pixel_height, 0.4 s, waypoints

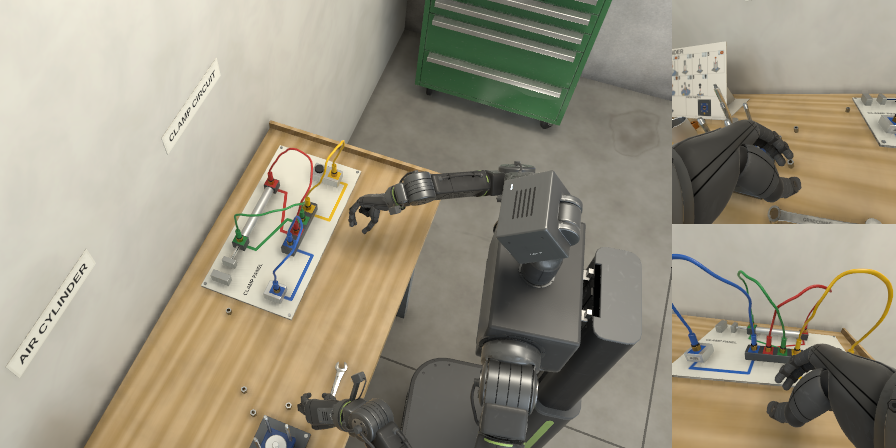R 42 1490 903, -35 84 -42, -77 0 64, 23, tips 12 22 104, 20 57 106, 5 57 105, -8 34 55, -18 33 50. L -61 1490 455, -10 83 54, 98 0 18, 22, tips 13 -22 105, 20 -56 105, 5 -57 105, -8 -34 56, -18 -33 50. Base. Camera 1600, -1 85 52, 100 1 0

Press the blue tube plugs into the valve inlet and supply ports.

R362223110502497498501t500499501i500501500r500500500l501500499 L317403109497497499499t500500500i500500501m500500500r500500500l500499499 B500500500
